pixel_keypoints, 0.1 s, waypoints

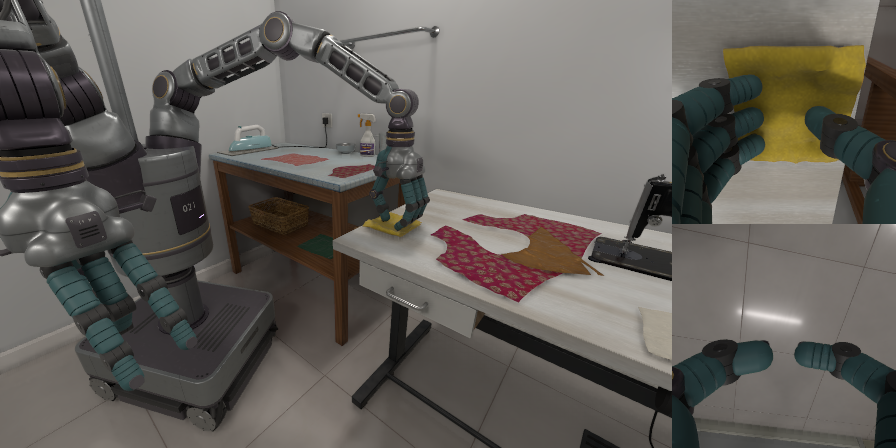R -371 161 485, 2 92 39, 85 19 -49, 20, tips 0 -26 208, 37 164 206, 0 23 211, -37 164 206. L 197 -24 996, 2 92 40, -73 -26 63, 44, tips 0 38 232, 37 -35 234, 0 -35 234, -37 -35 235. Camera 514, -2 -92 -39

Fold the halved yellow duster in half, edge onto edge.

R244550499265642497276653501t500500500i500501500m500500500r500500500 L560438503551487499565493506t500499500i500500500m500500500r500500500
